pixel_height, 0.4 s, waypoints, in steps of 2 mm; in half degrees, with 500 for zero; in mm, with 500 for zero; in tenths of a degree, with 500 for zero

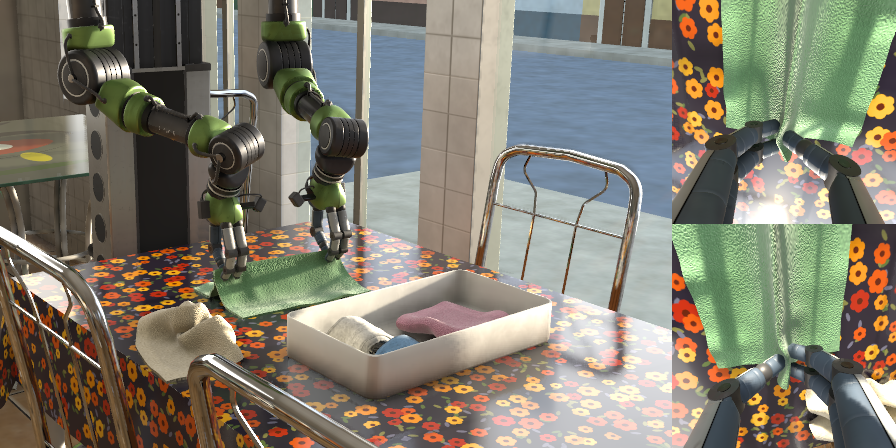R -188 553 1700, 8 99 -12, 57 -14 -81, 1, tips 0 -7 145, 12 12 146, -12 10 146. L -3 553 1825, 8 99 -12, -57 14 81, 1, tips 0 7 144, 12 -13 147, -12 -10 145. Base. Camera 1391, 0 26 97, 100 -2 0

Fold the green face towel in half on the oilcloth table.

R230243446483500489499t500526484i500481491m500480491 L333226446484500489499t500476486i500523489m500518492 B500500500
